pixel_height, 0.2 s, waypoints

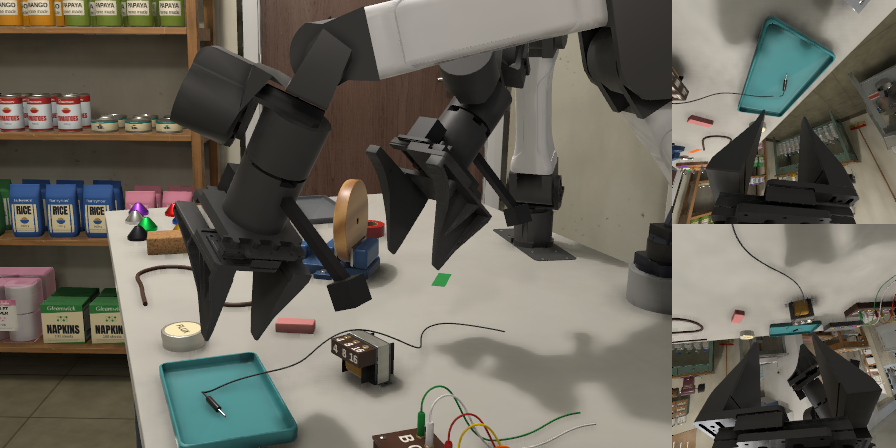R 90 227 796, -56 73 -40, 58 0 -81, 70. L -89 249 626, -41 88 23, -79 -22 -57, 48. Camera 335, 0 24 97, 100 0 0

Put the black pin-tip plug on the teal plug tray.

R416250108500499500500 L238296115500500500512
